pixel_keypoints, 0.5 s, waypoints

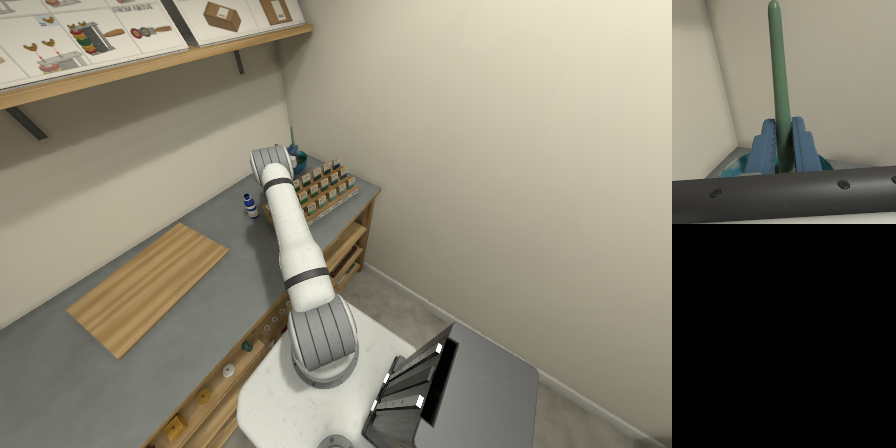R -202 -364 1068, 29 -74 61, 96 23 -18, 14. Base. Camera 1574, 0 -65 -76

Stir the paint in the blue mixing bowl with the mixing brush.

R444403510453382508457383510 B500500500
